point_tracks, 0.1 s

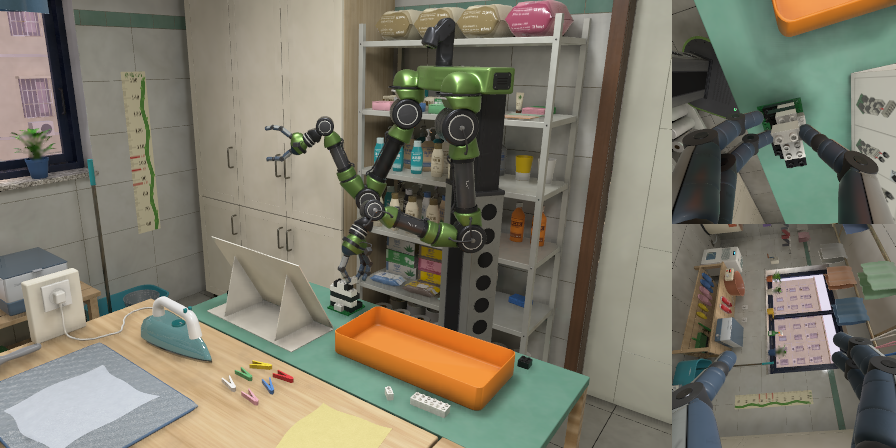R -267 -323 2189, -100 0 0, 0 -96 -29, 106, tips 0 -63 146, 12 61 147, -12 61 147. L 63 181 1843, 2 96 29, -86 16 -49, 31, tips 0 24 145, 12 -31 147, -12 -17 148. Base. Camera 840, 0 -96 -29
0: (298.4, 142.7, 2.190)
1: (269.0, 158.3, 2.208)
2: (267.9, 126.8, 2.171)
3: (0.000, -0.063, 0.146)
4: (0.012, 0.061, 0.147)
5: (-0.012, 0.061, 0.147)
10: (353.3, 242.8, 1.808)
11: (347.2, 278.0, 1.831)
12: (359.9, 274.8, 1.855)
13: (0.000, 0.024, 0.145)
14: (0.012, -0.031, 0.147)
15: (-0.012, -0.017, 0.148)
base: (0.000, 0.000, 0.000)

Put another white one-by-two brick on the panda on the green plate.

0: (298.3, 142.7, 2.190)
1: (268.9, 158.3, 2.207)
2: (267.9, 126.9, 2.171)
10: (352.5, 246.5, 1.809)
11: (348.5, 281.1, 1.837)
12: (357.6, 278.6, 1.854)
13: (0.000, 0.011, 0.141)
15: (-0.012, 0.004, 0.139)
